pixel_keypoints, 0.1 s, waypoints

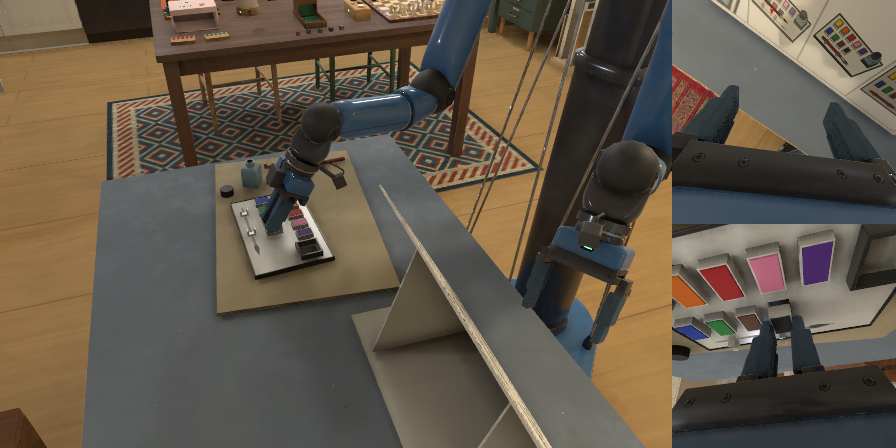R -128 -7 1049, -46 79 41, 34 58 -74, 20. L 328 133 758, -29 93 22, -67 -36 65, 94. Base. Camera 1505, -1 -79 -62

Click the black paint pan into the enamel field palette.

R462429510435498503438507517 L758520498689608500764664500 B500500500
